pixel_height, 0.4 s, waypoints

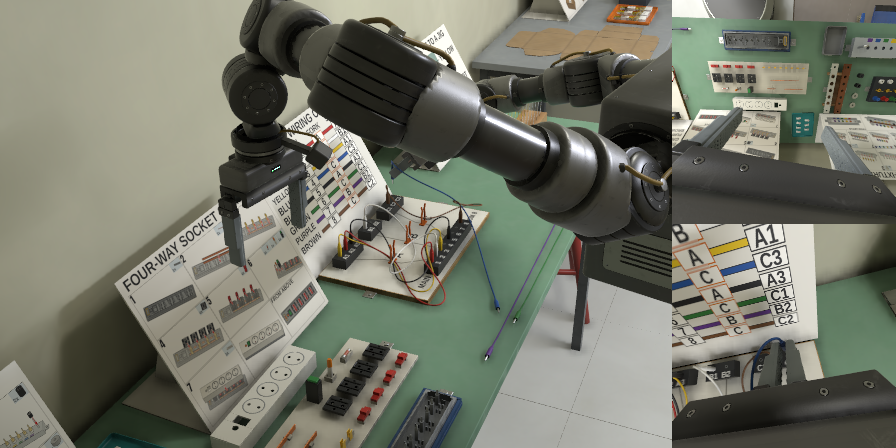R 101 889 1823, -63 71 31, 45 0 90, 8. L -117 569 984, 0 100 0, -62 0 -78, 110. Base. Camera 998, -2 49 87, 100 5 0

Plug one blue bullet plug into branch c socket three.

R396182077500500501492 L268235429 B500500500
